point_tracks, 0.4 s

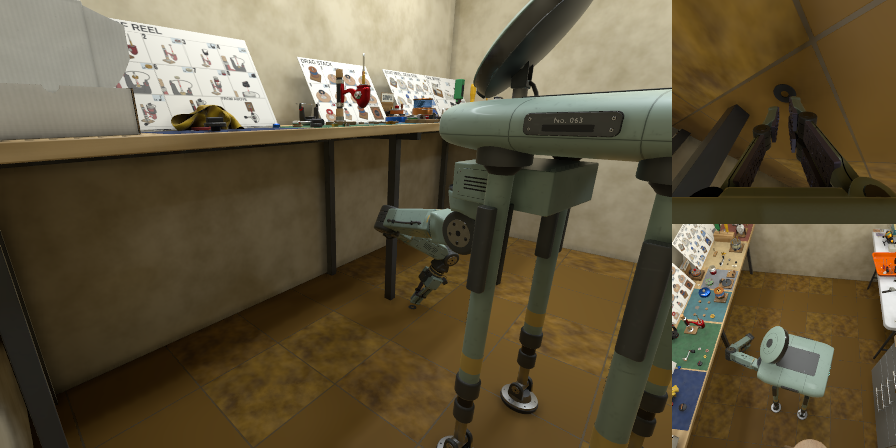R 345 325 1459, -45 80 39, 18 51 -84, 12. Base. Camera 802, -2 -95 -30
0: (429.6, 277.1, 1.412)
1: (412.9, 295.0, 1.472)
2: (415.7, 300.1, 1.446)
base: (0.000, 0.000, 0.000)

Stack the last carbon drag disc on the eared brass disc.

0: (435.4, 284.4, 1.383)
1: (414.8, 295.2, 1.464)
2: (417.7, 301.8, 1.445)
